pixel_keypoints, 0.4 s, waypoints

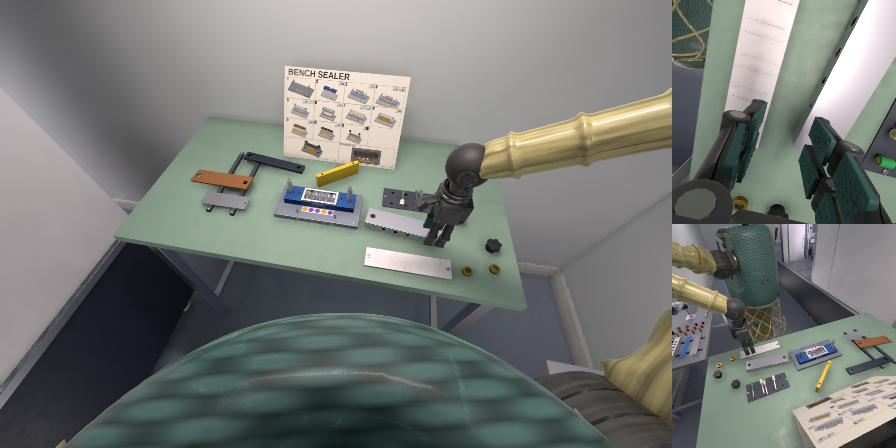R 261 22 721, 0 59 81, 19 -79 58, 44. Base. Head -3 54. Camera 694, 0 -59 -81

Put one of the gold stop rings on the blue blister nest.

R658517496638570496636539496 B500500500
